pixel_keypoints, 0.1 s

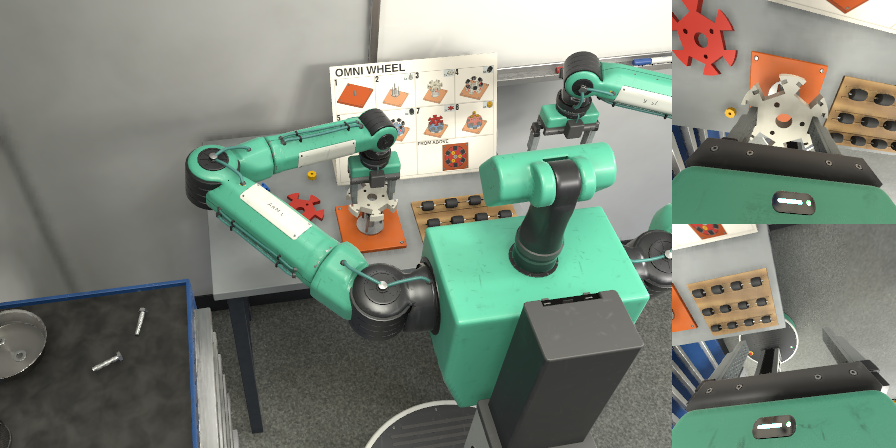R 486 -160 1600, -1 65 76, 99 -12 11, 110. L 84 -63 1693, -1 65 76, 99 -12 11, 73. Base. Camera 1362, 1 -65 -76

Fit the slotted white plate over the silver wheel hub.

R732327500690395500746385500 L537403501551456500517462501 B500500500
